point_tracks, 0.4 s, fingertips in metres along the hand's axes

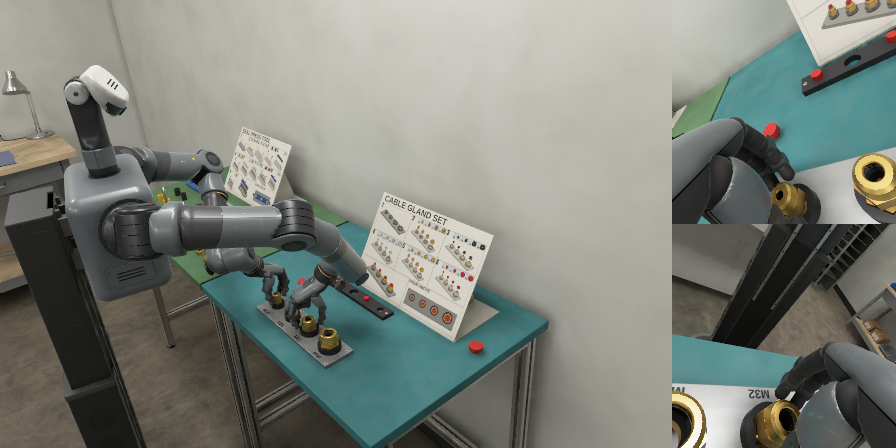R -76 268 1505, 9 89 45, -100 9 3, 48, tips 17 15 123, 26 79 125, 6 79 124, -13 40 67. L -178 215 1631, 9 89 45, -49 43 -76, 34, tips 17 -21 123, 26 -72 125, 6 -72 125, -13 -40 67. Base. Camera 959, -9 -89 -45
0: (302.4, 283.6, 1.451)
1: (319.7, 319.0, 1.504)
2: (295.3, 321.1, 1.506)
3 thumb: (0.017, 0.015, 0.123)
4 index: (0.026, 0.079, 0.125)
5 middle: (0.006, 0.079, 0.124)
6 ring: (-0.013, 0.040, 0.067)
10: (270.1, 260.4, 1.577)
11: (270.4, 299.7, 1.611)
12: (280.8, 290.0, 1.652)
13 thumb: (0.017, -0.021, 0.123)
14 index: (0.026, -0.072, 0.125)
15 middle: (0.006, -0.072, 0.125)
16 ring: (-0.013, -0.040, 0.067)
base: (0.000, 0.000, 0.000)

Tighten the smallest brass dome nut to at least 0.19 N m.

0: (302.3, 283.6, 1.452)
1: (317.8, 319.1, 1.505)
2: (297.0, 320.9, 1.506)
3 thumb: (0.017, 0.020, 0.123)
4 index: (0.026, 0.074, 0.125)
5 middle: (0.006, 0.074, 0.124)
6 ring: (-0.013, 0.040, 0.066)
10: (270.0, 260.4, 1.578)
11: (271.4, 298.7, 1.615)
12: (279.9, 290.9, 1.648)
13 thumb: (0.017, -0.026, 0.123)
14 index: (0.026, -0.067, 0.125)
15 middle: (0.006, -0.067, 0.125)
16 ring: (-0.013, -0.040, 0.066)
